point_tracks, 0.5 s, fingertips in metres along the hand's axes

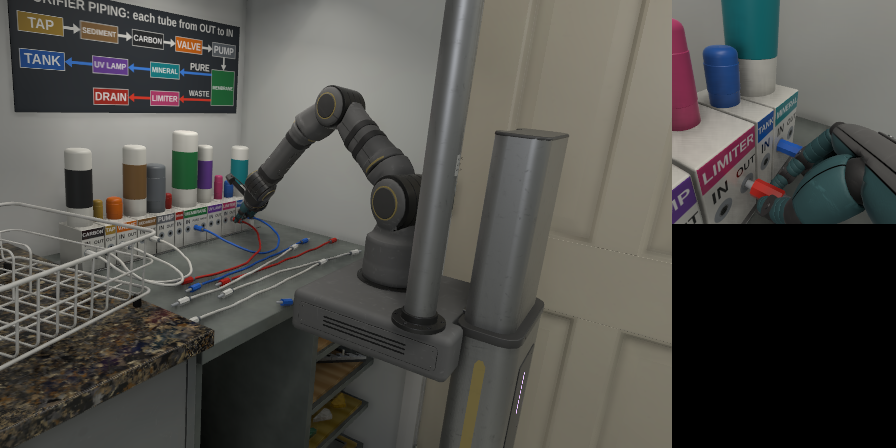R -275 -13 1495, -65 61 45, 42 -20 88, 3, tips 15 29 104, 13 50 105, 5 38 52. Base. Camera 447, 9 -96 -26
0: (263.6, 191.7, 1.441)
1: (236.4, 219.2, 1.485)
2: (241.1, 217.7, 1.505)
3 thumb: (0.015, 0.029, 0.104)
4 index: (0.013, 0.050, 0.105)
5 middle: (0.005, 0.038, 0.052)
base: (0.000, 0.000, 0.000)

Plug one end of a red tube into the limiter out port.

0: (256.8, 191.3, 1.443)
1: (229.6, 218.8, 1.486)
2: (233.7, 217.4, 1.504)
3 thumb: (0.018, 0.061, 0.088)
4 index: (0.020, 0.019, 0.087)
